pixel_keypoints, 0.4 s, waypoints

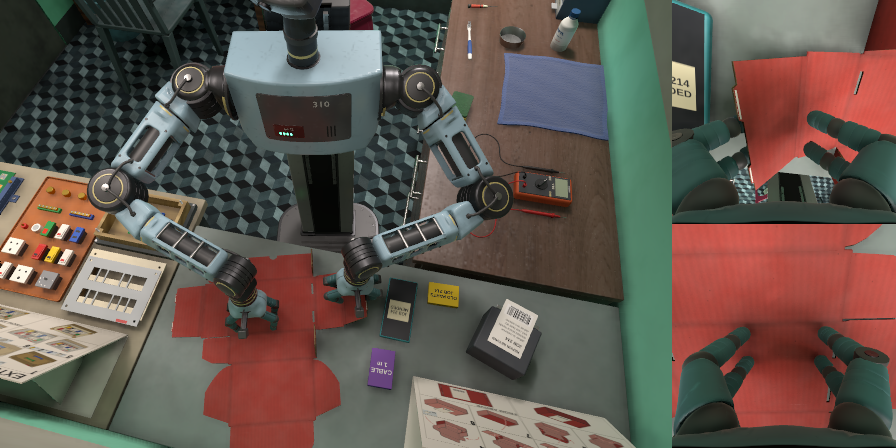R -197 237 1032, 3 59 81, -100 6 0, 70, tips 19 -43 131, 19 43 131, -19 44 131, -19 -44 131. L 37 174 1039, -7 48 88, -100 3 -9, 41, tips 19 28 113, 19 -29 113, -19 -29 113, -19 28 113. Base. Camera 1834, -3 -47 -88

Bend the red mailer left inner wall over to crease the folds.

R410611511437642509403646509t500501500i500499499m500501501r500496501 L512577493497605496524603493t500500500i500500500m500500500r500500500 B500500500
